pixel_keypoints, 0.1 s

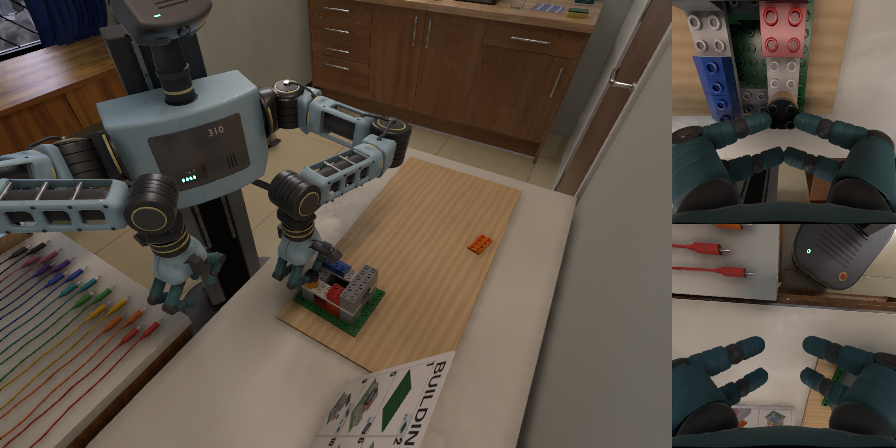R -260 130 686, 2 72 69, 46 -62 63, 32, tips 19 -24 109, 19 24 109, -19 24 109, -19 -24 109. L -68 106 775, 0 70 71, -56 59 -58, 19, tips 19 16 109, 19 -19 109, -19 -7 104, -19 7 105. Base. Camera 1451, -2 -72 -69

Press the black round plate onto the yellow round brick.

R339538500349621497370587503t500500500i500500500m500500500r500500500 L463517502460586499473564505t500507500i500495500m500483505r500517505 B500500500
